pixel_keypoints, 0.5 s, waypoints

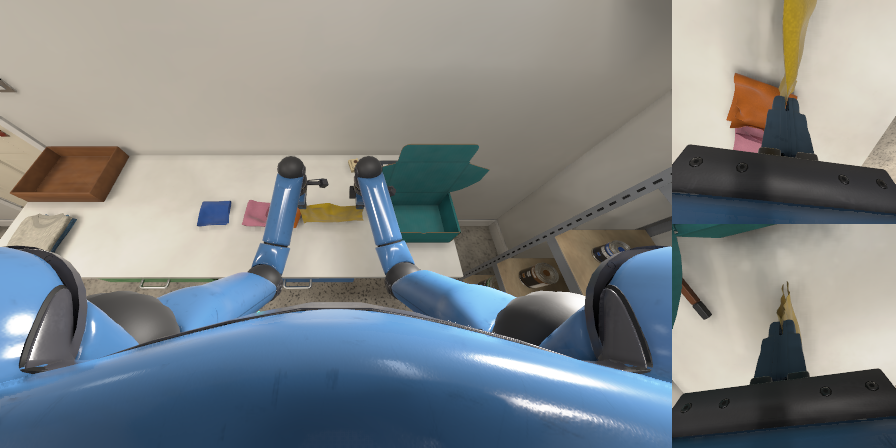R 90 -70 844, -1 38 93, 0 93 -38, 2. L -126 -70 844, 0 38 93, -2 93 -38, 2. Base. Head 0 63. Camera 872, 0 -46 -89

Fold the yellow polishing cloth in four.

R527446501523469498523473503 L461446501466473504466469499 B500500500
